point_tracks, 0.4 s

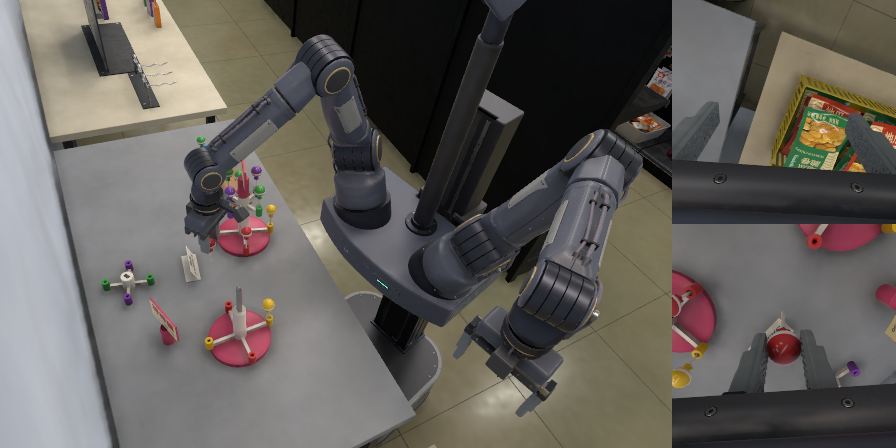R -294 44 1129, -14 69 71, -36 64 -68, 27. L 241 240 753, -13 68 72, 67 59 -44, 110. Base. Camera 1068, 13 -68 -72
0: (206.3, 205.1, 1.044)
1: (214.1, 235.1, 1.145)
2: (203.1, 248.6, 1.113)
10: (521.5, 338.3, 0.666)
11: (525.4, 409.6, 0.724)
12: (457.2, 348.0, 0.781)
base: (0.000, 0.000, 0.000)

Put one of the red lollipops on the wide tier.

0: (224.5, 241.6, 1.031)
1: (229.8, 269.7, 1.131)
2: (220.2, 282.8, 1.101)
10: (521.9, 338.6, 0.666)
11: (525.7, 409.9, 0.724)
12: (457.5, 348.2, 0.781)
